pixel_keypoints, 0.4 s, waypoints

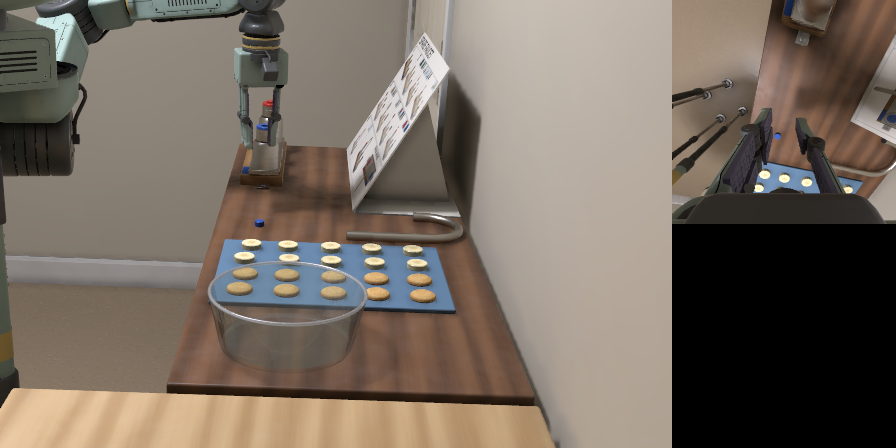R -132 -153 1710, -5 94 34, 96 -5 27, 30. Base. Camera 558, 5 -94 -33

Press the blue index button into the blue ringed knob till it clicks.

R427314464410420464439418464 B500500500
